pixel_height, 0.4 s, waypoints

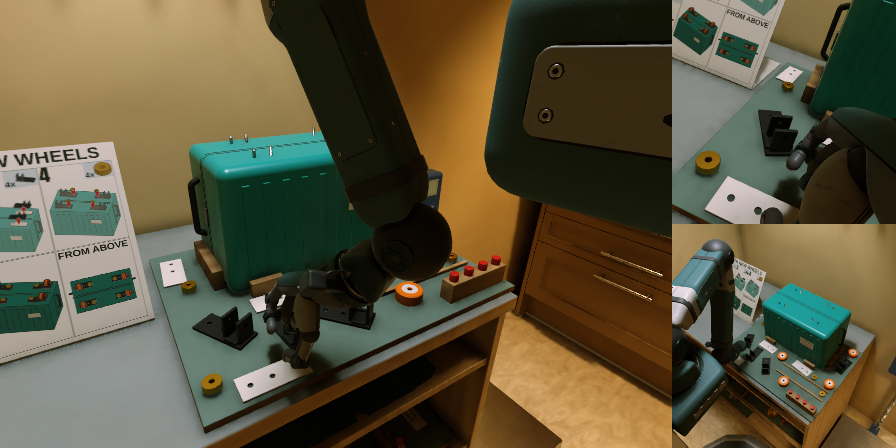R -71 342 376, -37 91 -20, -50 -1 87, 25, tips 16 19 109, 16 75 109, 6 43 73. Base. Camera 399, 0 41 91, 100 -1 0

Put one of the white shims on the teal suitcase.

R271361038500500500507t500496499i499504500m500501500 B500500500
